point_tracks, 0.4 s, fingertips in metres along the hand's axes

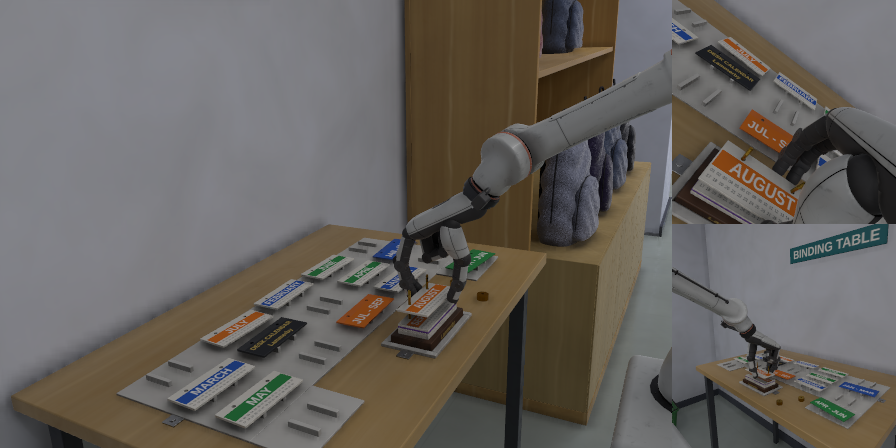R 179 122 1172, 4 96 28, -85 -11 51, 54, tips 21 28 177, 33 103 178, 9 104 178, -14 61 79, -31 60 72. Base. Camera 542, -5 -95 -30
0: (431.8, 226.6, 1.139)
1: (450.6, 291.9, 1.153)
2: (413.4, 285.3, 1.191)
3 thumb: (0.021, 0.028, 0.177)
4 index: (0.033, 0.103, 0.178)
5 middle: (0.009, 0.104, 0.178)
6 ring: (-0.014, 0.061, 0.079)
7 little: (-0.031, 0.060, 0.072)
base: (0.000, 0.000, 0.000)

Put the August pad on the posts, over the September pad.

0: (432.0, 237.0, 1.144)
1: (446.8, 301.1, 1.163)
2: (417.2, 295.6, 1.193)
3 thumb: (0.022, 0.035, 0.176)
4 index: (0.033, 0.099, 0.177)
5 middle: (0.009, 0.101, 0.178)
6 ring: (-0.014, 0.062, 0.079)
7 little: (-0.030, 0.059, 0.073)
